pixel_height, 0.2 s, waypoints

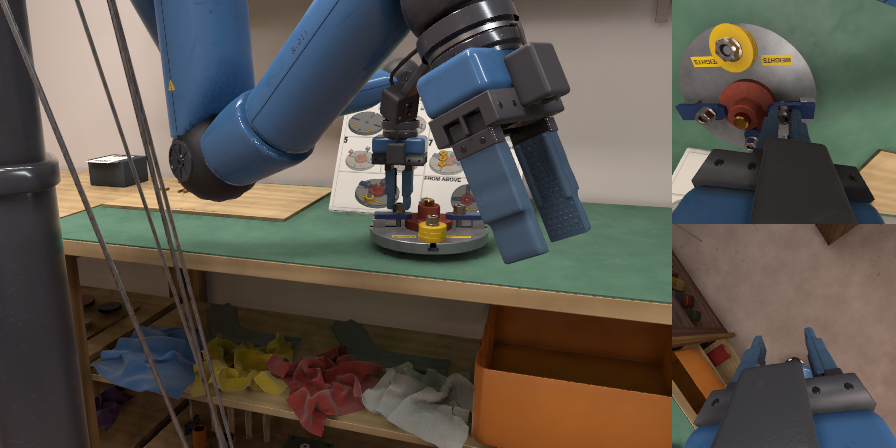R 139 112 394, 33 89 -31, -68 0 -73, 57. L 115 257 1108, 0 100 0, -96 0 27, 18. Base. Camera 337, 0 26 97, 100 1 0

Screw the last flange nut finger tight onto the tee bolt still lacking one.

R543229225500500500500 L398201081500598500482 B500500500
